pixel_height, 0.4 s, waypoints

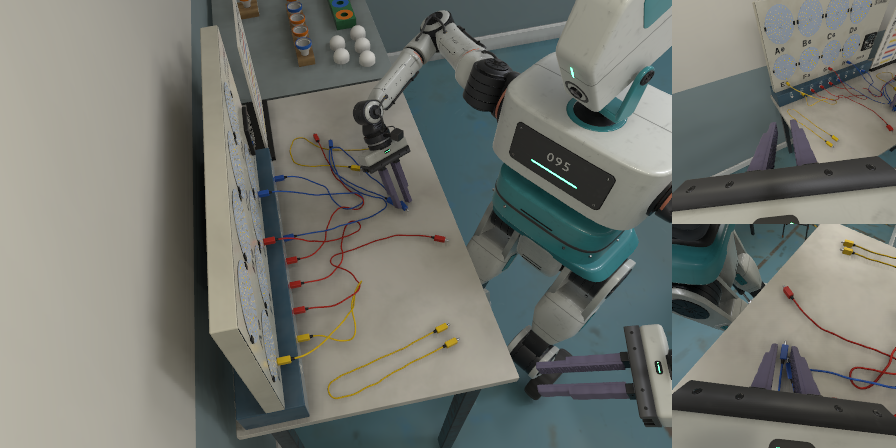R 98 1064 840, 32 82 -48, -83 0 -56, 24. L 266 780 251, -85 50 14, 17 0 99, 24. Base. Camera 1087, -6 81 59, 100 8 0

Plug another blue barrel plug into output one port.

R401200022500500500476 L546378307 B500500500
